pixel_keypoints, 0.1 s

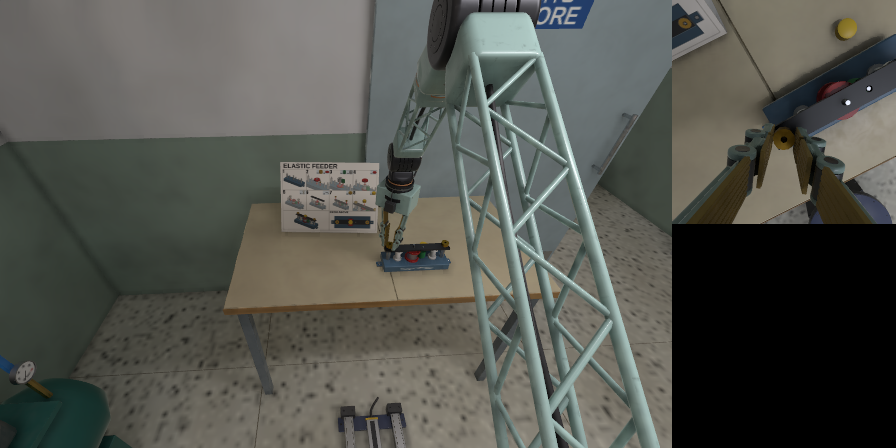R 200 64 1111, 0 78 63, 83 35 -43, 27. Camera 1670, 0 -78 -63

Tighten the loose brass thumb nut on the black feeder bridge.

R557486500550523495555526506
